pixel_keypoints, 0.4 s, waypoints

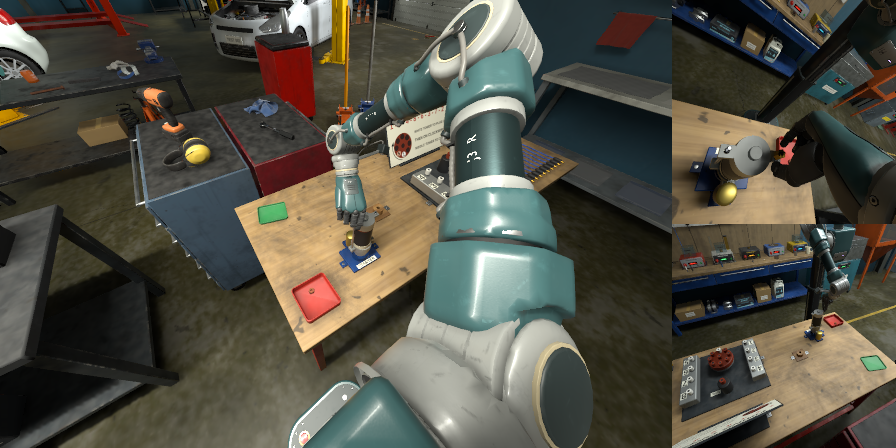R 53 -7 642, 0 64 77, 17 76 -63, 14, tips 15 27 125, 15 67 125, 7 44 74, -10 40 66, -22 40 59. Base. Head -38 50. Camera 1550, 0 -64 -77

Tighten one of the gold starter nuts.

R521447501514492491522498509t500500500i500500500m500500500r500499500l501499500 B500500500 E501500
